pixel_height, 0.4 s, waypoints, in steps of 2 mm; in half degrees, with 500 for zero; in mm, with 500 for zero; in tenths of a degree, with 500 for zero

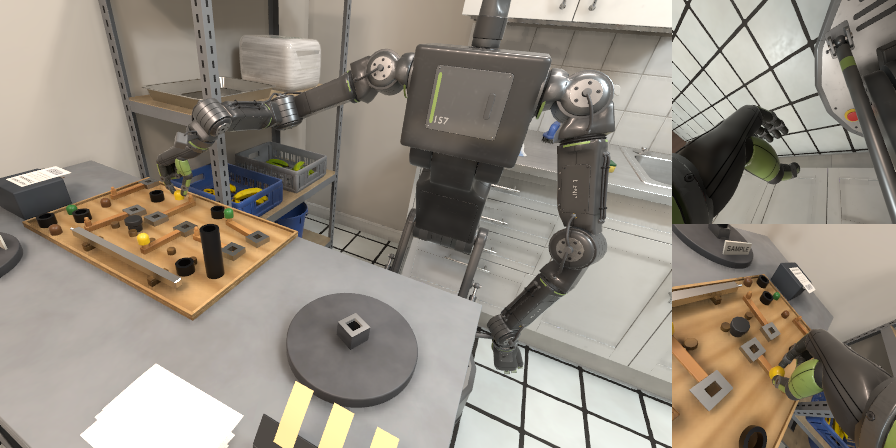R -374 398 790, -3 100 2, -98 -3 19, 5, tips 16 32 124, 16 60 125, 7 45 63, -10 42 56, -22 42 51. L 584 865 729, 45 50 74, -13 -79 60, 50, tips 15 -14 125, 21 -79 126, 4 -80 125, -12 -80 122, -28 -82 109. Base. Camera 1327, 4 51 86, 100 -7 0

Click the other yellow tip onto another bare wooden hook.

R190204464499463500495t505537482i507465481m500499500r500499501l500500500 L499349231500500500499t500501500i500500500m500501500r500500500l500500500 B500500500
